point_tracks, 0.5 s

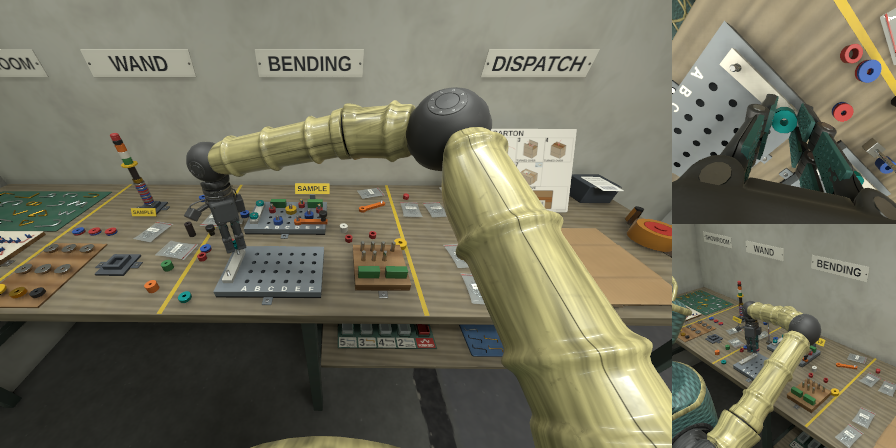R -282 47 699, 0 80 60, -48 -53 70, 26. Base. Head 7 37. Camera 1321, 0 -80 -60
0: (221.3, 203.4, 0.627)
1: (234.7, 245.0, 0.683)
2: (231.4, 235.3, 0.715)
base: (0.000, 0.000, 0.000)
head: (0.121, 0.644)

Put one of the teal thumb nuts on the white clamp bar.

0: (222.5, 204.9, 0.631)
1: (235.0, 243.5, 0.696)
2: (233.4, 239.0, 0.711)
